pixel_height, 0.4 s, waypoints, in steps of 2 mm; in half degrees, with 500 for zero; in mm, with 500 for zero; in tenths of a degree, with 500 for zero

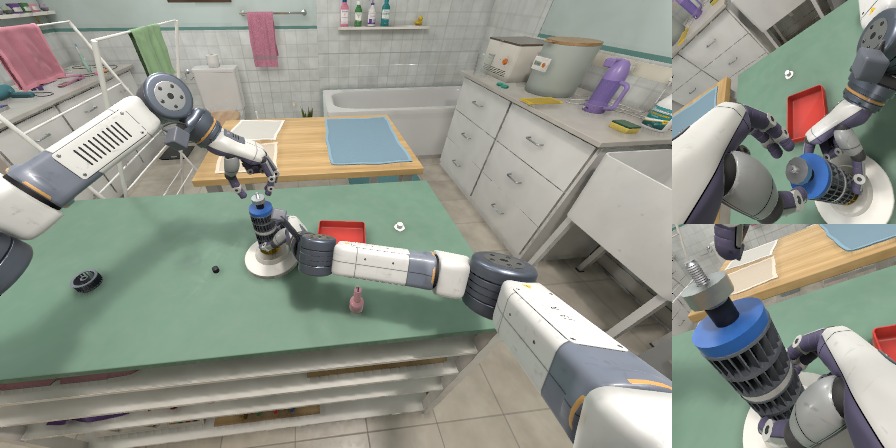R -173 478 472, -80 57 21, 25 0 97, 49, tips 16 14 124, 24 77 125, 6 77 125, -10 43 56, -22 42 51. L -179 330 472, 0 100 0, -95 0 -32, 39, tips 16 -20 124, 24 -73 125, 6 -74 125, -10 -40 66, -22 -39 59. Base. Camera 1388, 0 67 74, 100 0 0

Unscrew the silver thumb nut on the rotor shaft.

R269237453500500500485t499523495i499489498m500488497r500500500l501499500 L257196519500500500501t500500500i500500500m500500500r500500500l500500500 B500500500
